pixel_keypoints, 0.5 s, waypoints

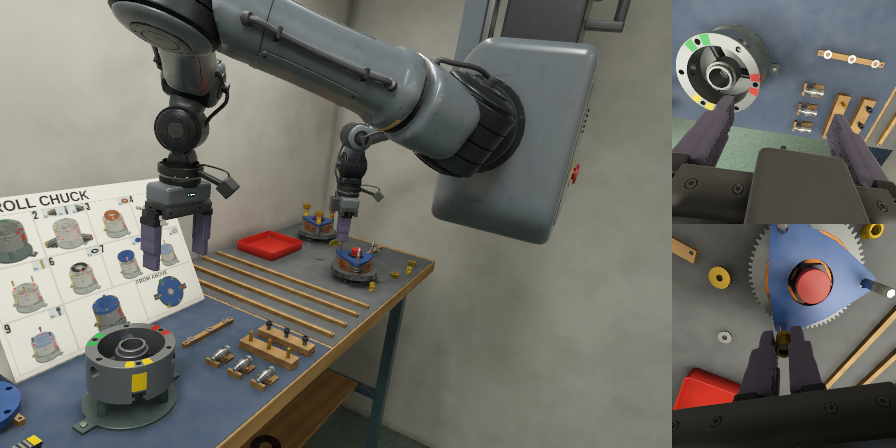R 17 36 1358, -14 95 27, 20 30 -93, 15. L -265 50 784, -14 95 28, 48 -18 86, 94. Base. Camera 1376, 14 -95 -28

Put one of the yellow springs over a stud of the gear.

R510470505501525509505533502 L344438499 B500500500
